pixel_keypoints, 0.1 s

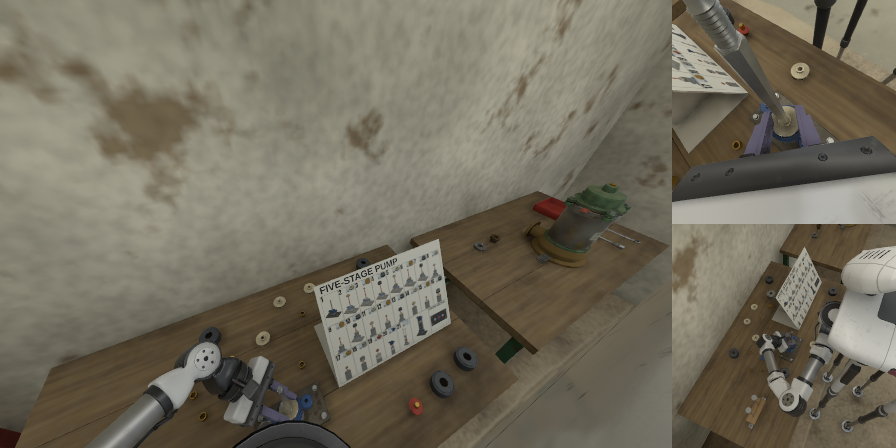R -111 411 504, 69 65 32, -20 60 -78, 32. Base. Camera 734, 0 -79 -61

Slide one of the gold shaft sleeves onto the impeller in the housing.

R401733493 B500500500
